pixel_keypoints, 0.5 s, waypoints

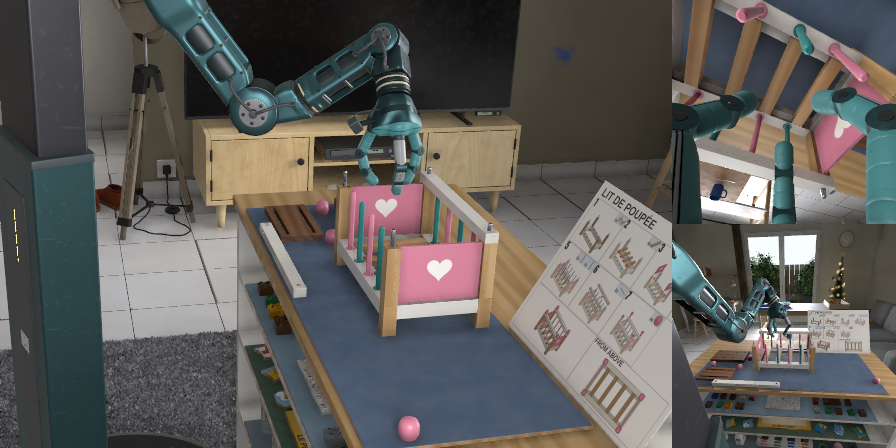R 102 -79 1796, -1 93 38, -16 -37 91, 53, tips 0 -34 152, 30 17 152, -30 17 152. Base. Camera 795, 4 -93 -36

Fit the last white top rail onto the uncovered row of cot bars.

R482352515492456517467438511t500500500i501500500m500500500 B500500500
